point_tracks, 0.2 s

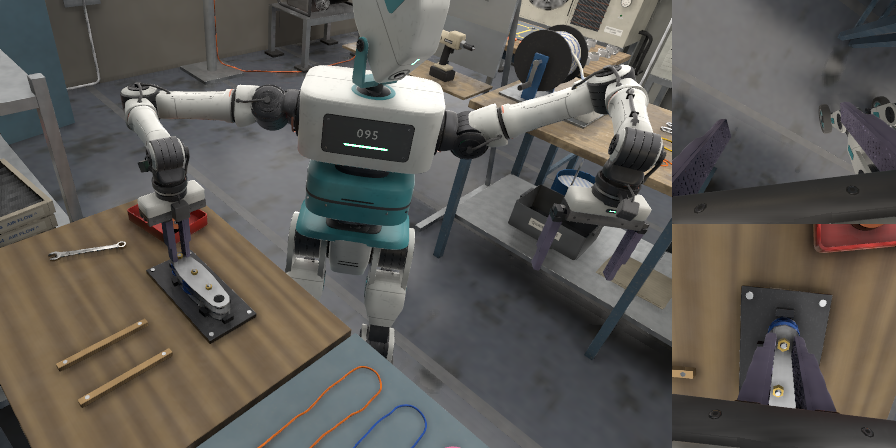R -357 66 1128, -9 79 61, 75 -35 56, 19. L 458 83 954, -9 79 61, -99 -14 3, 128. Base. Camera 845, 9 -79 -61
0: (172.8, 209.6, 1.056)
1: (170.4, 255.2, 1.117)
2: (186.3, 248.7, 1.139)
10: (598.4, 216.5, 0.881)
11: (534.0, 260.5, 0.956)
12: (610.9, 271.6, 0.952)
base: (0.000, 0.000, 0.000)

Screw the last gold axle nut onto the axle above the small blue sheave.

0: (172.8, 209.5, 1.056)
1: (169.0, 256.2, 1.114)
2: (187.5, 247.7, 1.142)
